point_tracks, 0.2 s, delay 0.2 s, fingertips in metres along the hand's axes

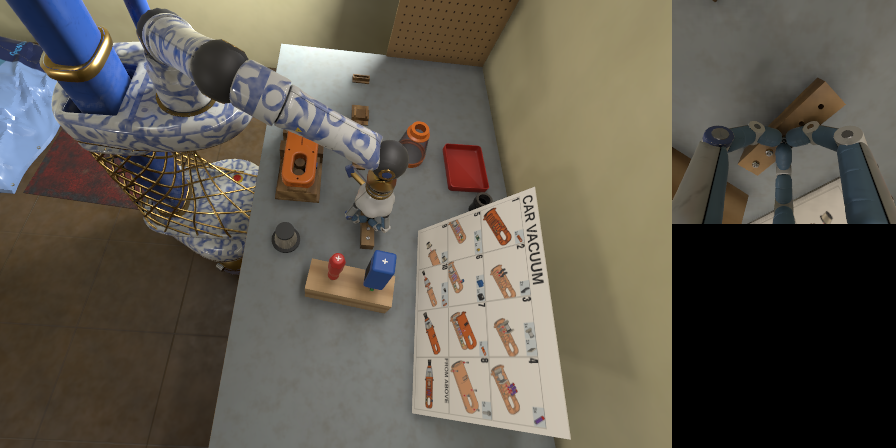R 81 -10 879, -8 44 90, 98 -12 14, 7, tips 0 -12 132, 10 6 132, -10 6 132. Base. Camera 1582, 8 -44 -90
0: (375.4, 194.8, 0.771)
1: (361.7, 219.7, 0.877)
2: (372.1, 218.4, 0.881)
3 thumb: (0.000, -0.012, 0.132)
4 index: (0.010, 0.006, 0.132)
5 middle: (-0.010, 0.006, 0.132)
base: (0.000, 0.000, 0.000)

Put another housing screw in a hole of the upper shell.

0: (375.3, 195.3, 0.773)
1: (362.9, 219.9, 0.879)
2: (370.5, 218.9, 0.882)
3 thumb: (0.000, -0.008, 0.131)
4 index: (0.005, 0.004, 0.130)
5 middle: (-0.006, 0.004, 0.130)
